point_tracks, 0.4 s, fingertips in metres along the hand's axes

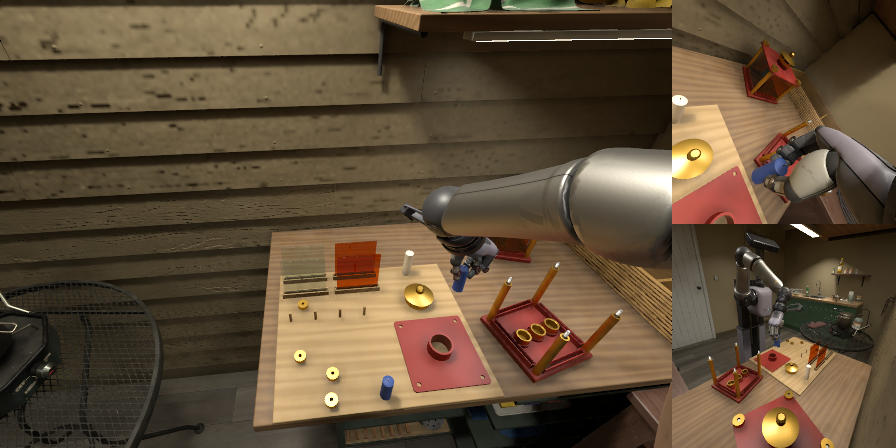R 238 90 565, 0 79 61, 91 -26 33, 13, tips 12 24 105, 20 50 106, 5 49 105, -8 36 47. Base. Camera 595, 0 -79 -61
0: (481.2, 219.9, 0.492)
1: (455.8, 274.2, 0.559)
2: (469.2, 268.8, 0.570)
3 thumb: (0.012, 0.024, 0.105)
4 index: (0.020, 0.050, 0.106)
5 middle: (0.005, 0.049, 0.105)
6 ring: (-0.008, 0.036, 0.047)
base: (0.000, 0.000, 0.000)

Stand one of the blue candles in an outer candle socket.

0: (556.6, 233.6, 0.472)
1: (523.3, 287.0, 0.541)
2: (531.1, 283.4, 0.548)
3 thumb: (0.014, 0.036, 0.101)
4 index: (0.019, 0.041, 0.103)
5 middle: (0.005, 0.045, 0.103)
6 ring: (-0.008, 0.035, 0.048)
